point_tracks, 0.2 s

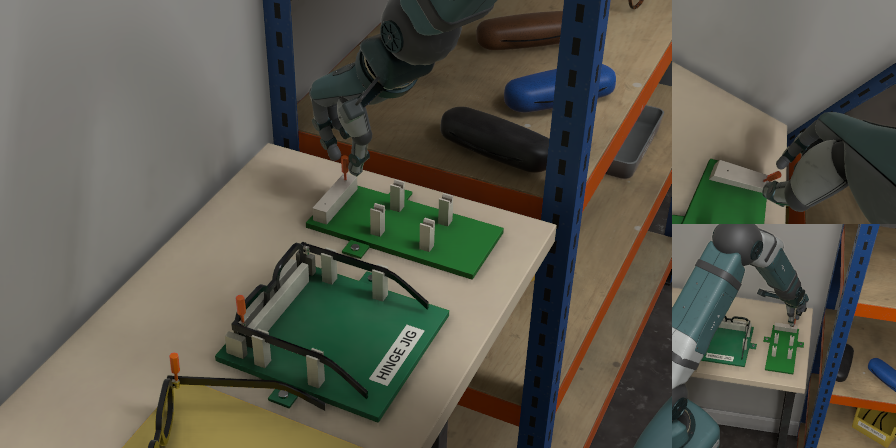R 10 -76 1258, 6 77 63, -63 -46 62, 10, tips 15 29 125, 16 65 125, 6 43 74. Camera 775, -3 -79 -62
0: (337.7, 63.5, 1.182)
1: (352.3, 161.4, 1.248)
2: (335.3, 149.9, 1.267)
3: (0.015, 0.029, 0.125)
4: (0.016, 0.065, 0.125)
5: (0.006, 0.043, 0.074)

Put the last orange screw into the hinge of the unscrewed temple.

0: (337.8, 65.3, 1.183)
1: (352.1, 162.9, 1.250)
2: (335.3, 151.5, 1.268)
4: (0.015, 0.065, 0.125)
